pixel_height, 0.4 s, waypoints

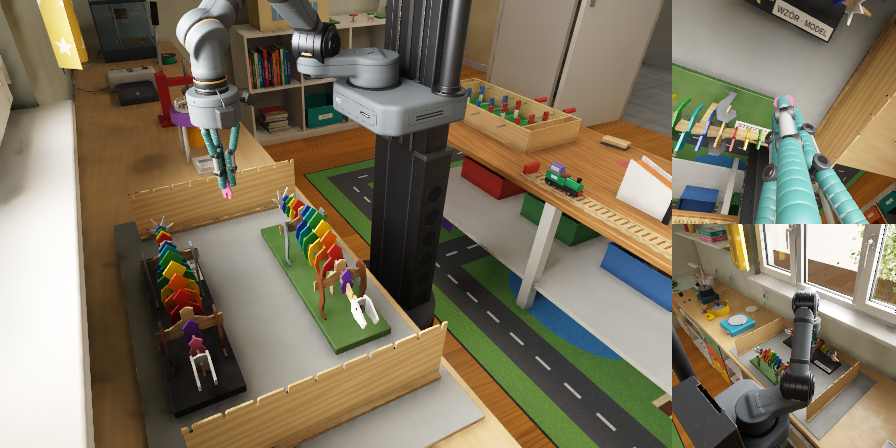R -240 475 874, 0 100 0, -100 0 -4, 9. Base. Camera 710, 0 56 83, 100 0 0

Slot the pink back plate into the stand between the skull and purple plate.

R273202235499454499492 B500500500
